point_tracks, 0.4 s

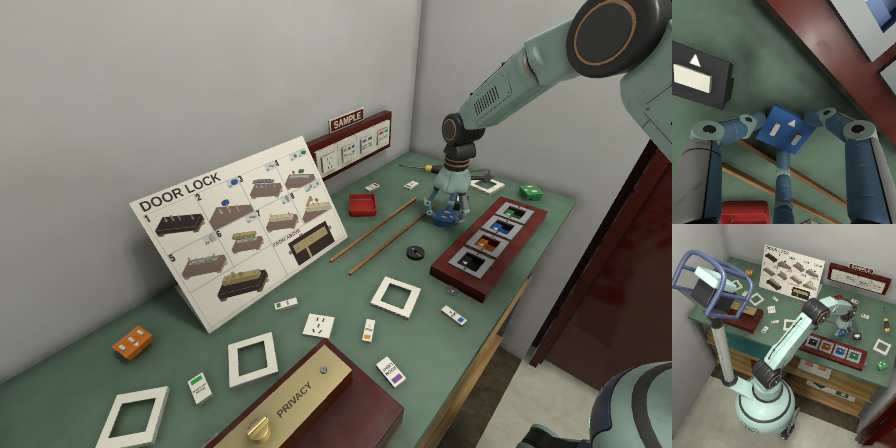R 316 -29 868, 6 80 60, -55 53 -65, 52, tips 0 -32 146, 31 17 146, -30 17 146. Base. Camera 547, -6 -80 -60
0: (452.4, 175.8, 0.796)
1: (448.8, 206.9, 0.891)
2: (441.0, 219.5, 0.844)
3: (0.000, -0.032, 0.146)
4: (0.031, 0.017, 0.146)
5: (-0.030, 0.017, 0.146)
base: (0.000, 0.000, 0.000)

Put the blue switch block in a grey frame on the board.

0: (452.6, 174.7, 0.793)
1: (448.1, 207.4, 0.883)
2: (442.2, 217.0, 0.847)
3: (0.000, -0.025, 0.143)
4: (0.017, 0.010, 0.141)
5: (-0.016, 0.010, 0.142)
